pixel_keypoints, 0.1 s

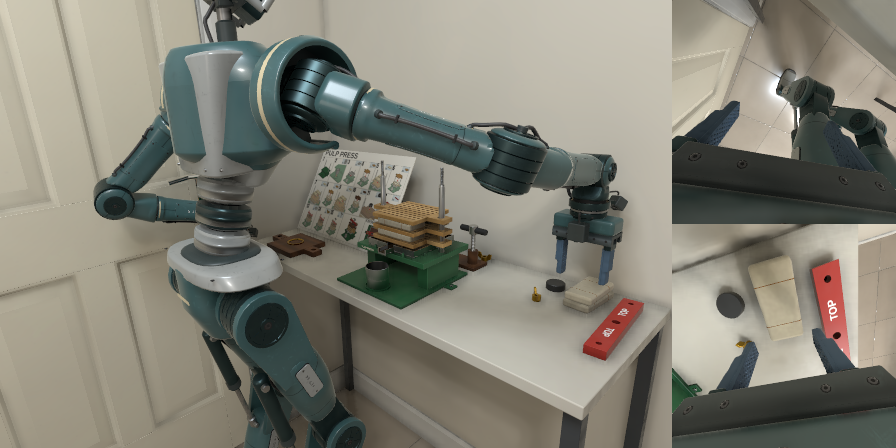R 497 98 876, 6 96 29, 60 20 -78, 71. L -264 172 1253, 11 97 20, 82 3 -57, 110. Base. Camera 1239, -7 -95 -30

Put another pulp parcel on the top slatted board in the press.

R750500511721574510768593511 L402528500425591500393584500 B500500500
